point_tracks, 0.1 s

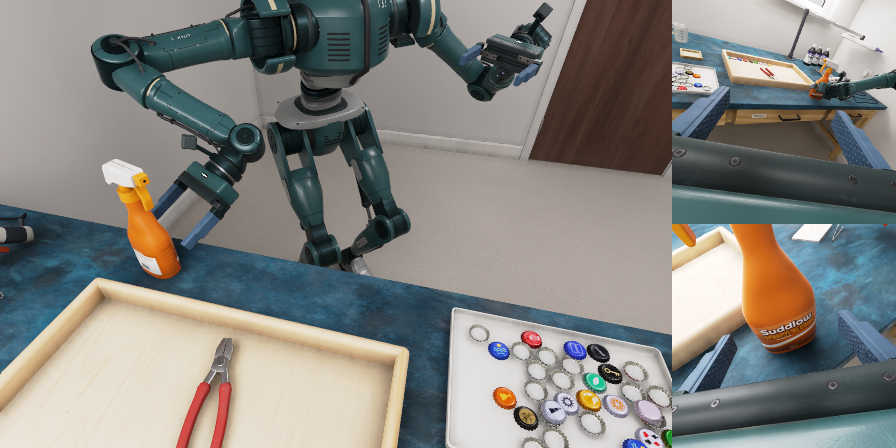R -297 4 694, -61 77 -19, -72 -45 53, 110. L 314 -314 771, -67 53 -52, -74 -51 44, 110. Camera 643, 0 -76 -64
0: (216.2, 176.4, 0.717)
1: (190.3, 242.1, 0.660)
2: (155.2, 210.0, 0.729)
10: (515.4, 50.4, 0.833)
11: (461.6, 57.4, 0.799)
12: (520.6, 79.1, 0.742)

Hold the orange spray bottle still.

0: (205.2, 183.4, 0.707)
1: (178.4, 250.9, 0.650)
2: (143.5, 217.8, 0.718)
10: (515.4, 50.4, 0.833)
11: (461.6, 57.5, 0.799)
12: (520.6, 79.2, 0.743)
